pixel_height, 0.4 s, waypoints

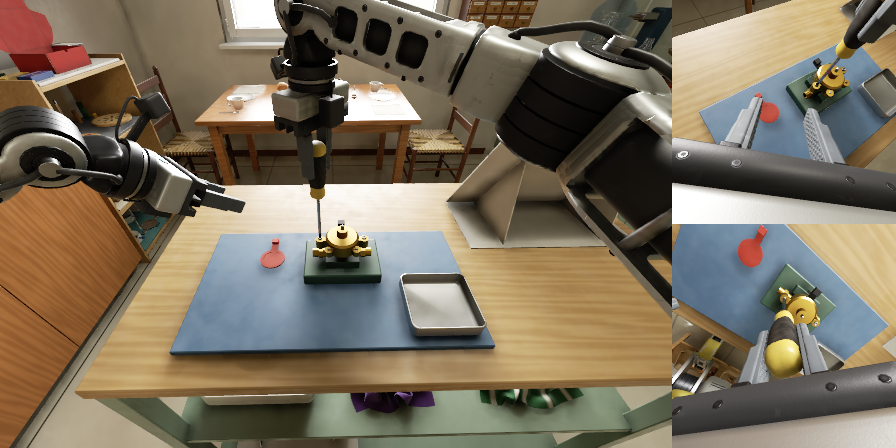R -33 220 407, 0 100 0, 62 0 79, 29. L -177 253 363, 49 67 56, 75 0 -66, 48. Base. Head -6 40. Camera 478, 0 65 76, 100 0 0

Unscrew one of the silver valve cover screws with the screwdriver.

R315167254500390500490 L225197225 B500500500 E500500
